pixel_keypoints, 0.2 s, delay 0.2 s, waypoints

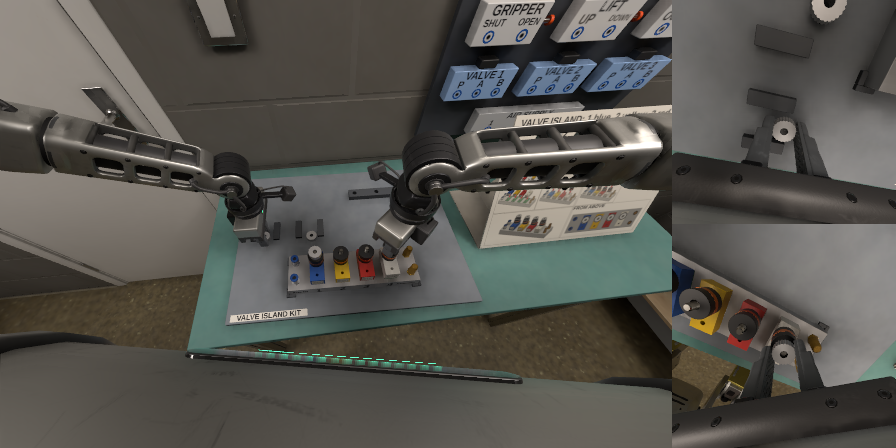R 115 42 446, 0 55 84, 69 -61 39, 25. L -177 31 555, 0 54 84, 9 84 -54, 24. Base. Head 4 57. Camera 1330, 0 -54 -84

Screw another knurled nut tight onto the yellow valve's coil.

R572476503550529524561531481 L412474500427523512429512489 B500500500
